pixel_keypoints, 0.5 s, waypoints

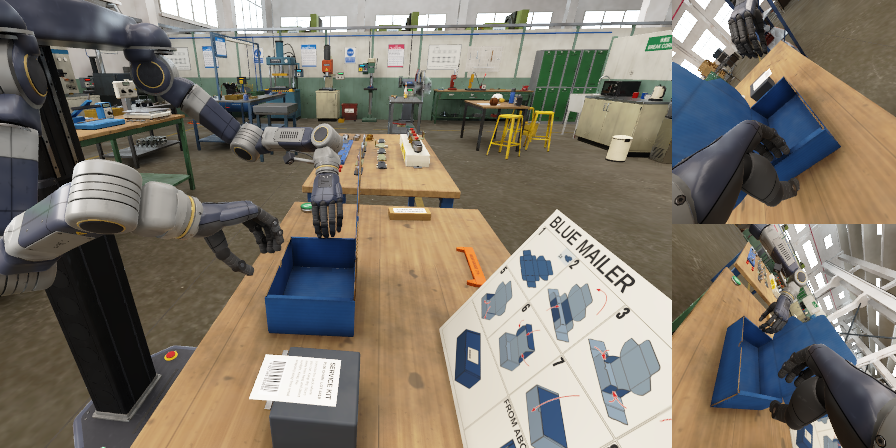R -132 55 557, 43 76 49, 42 -65 64, 35, tips 15 22 124, 21 72 125, 5 72 125, -13 72 122, -27 74 109. L -34 13 855, 6 93 36, 7 -36 93, 39, tips 15 -19 124, 21 -71 125, 4 -75 125, -12 -75 121, -28 -77 109. Base. Camera 1262, 0 -91 -41

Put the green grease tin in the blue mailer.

R377463499411565502429533497t500500500i500500500m500501500r500501500l500500500 L471409505478468531473490481t500524500i500474501m500477500r500478500l501480496 B500500500
